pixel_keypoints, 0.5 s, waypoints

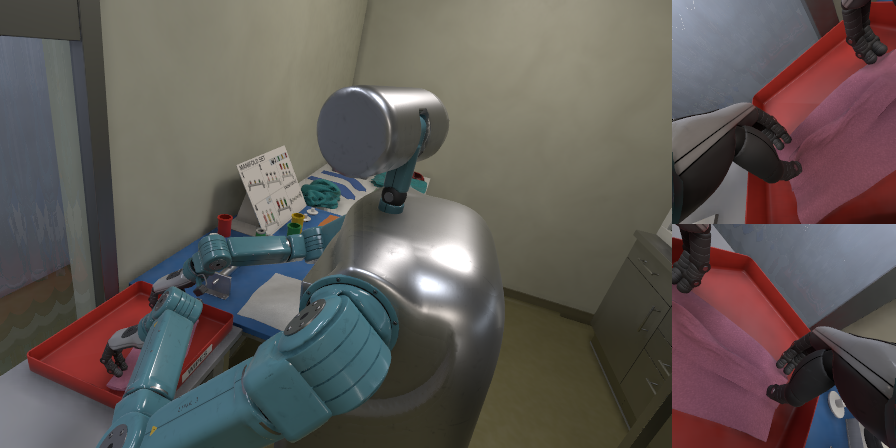R -424 229 991, -17 89 42, -98 -19 0, 29, tips 15 25 125, 21 68 125, 4 69 125. L -430 308 824, -17 89 42, 98 19 -1, 31, tips 15 -24 125, 21 -70 125, 4 -70 125. Base. Camera 724, 17 -89 -41

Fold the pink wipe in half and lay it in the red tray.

R333578504342638503325634503t500500500i500501500m500501500 L295653505310724504285715504t500500500i500500500m500500500 B500500500
